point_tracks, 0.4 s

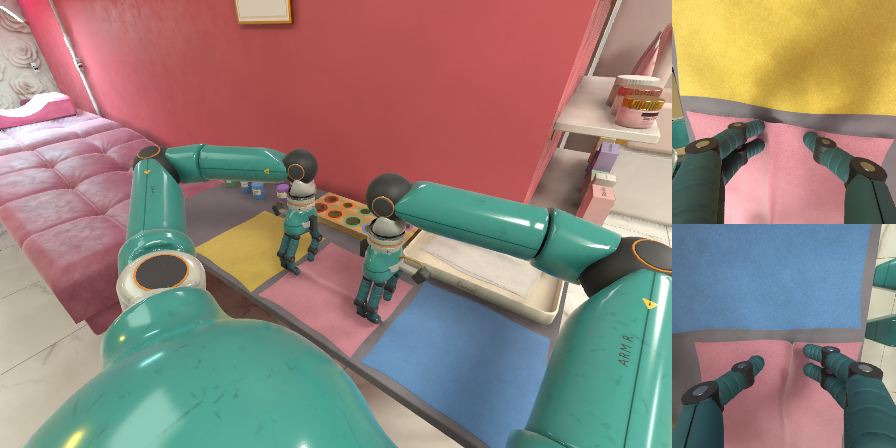R 85 154 599, 2 83 56, -61 45 -65, 42, tips 0 -30 146, 12 29 147, -12 29 146. L -81 89 741, -4 87 48, 61 -36 70, 41, tips 0 30 145, 12 -29 147, -12 -29 147. Base. Camera 503, -2 -83 -55
0: (383.2, 254.5, 0.532)
1: (386.9, 293.1, 0.619)
2: (370.2, 312.9, 0.579)
3: (0.000, -0.030, 0.146)
4: (0.012, 0.029, 0.147)
5: (-0.012, 0.029, 0.146)
10: (300.4, 215.9, 0.683)
11: (309.8, 254.7, 0.763)
12: (292.1, 266.3, 0.720)
13: (0.000, 0.030, 0.145)
14: (0.012, -0.029, 0.147)
15: (-0.012, -0.029, 0.147)
base: (0.000, 0.000, 0.000)

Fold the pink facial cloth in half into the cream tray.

0: (383.2, 254.5, 0.533)
1: (386.9, 293.2, 0.620)
2: (370.2, 312.9, 0.579)
3: (0.000, -0.031, 0.146)
4: (0.012, 0.029, 0.146)
10: (298.8, 217.9, 0.681)
11: (308.4, 256.7, 0.760)
12: (290.3, 268.5, 0.717)
13: (0.000, 0.030, 0.146)
